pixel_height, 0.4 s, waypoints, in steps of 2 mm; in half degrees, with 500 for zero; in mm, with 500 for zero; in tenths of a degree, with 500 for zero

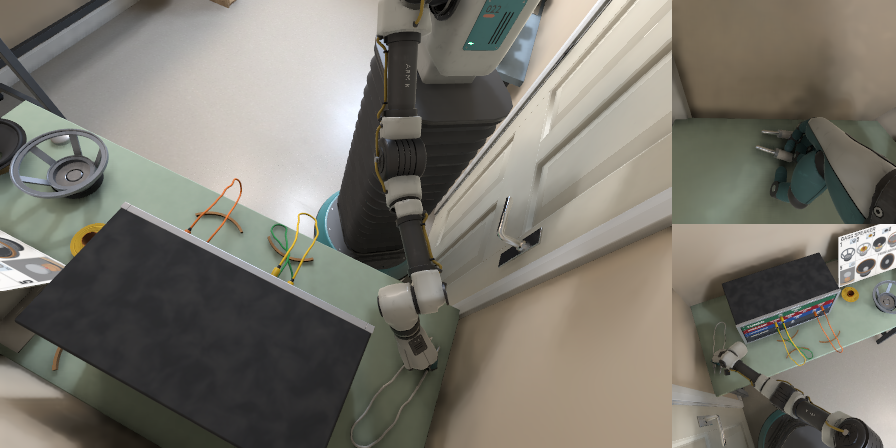R 304 832 100, 17 98 10, 51 0 -86, 13, tips 17 27 106, 17 67 108, 6 43 74, -10 40 66, -22 39 60. Base. Camera 1632, 11 88 46, 99 -12 0

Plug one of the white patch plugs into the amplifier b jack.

R416349398501499499492t501508498i501493497m500500498r500500498l501500498 B500500500
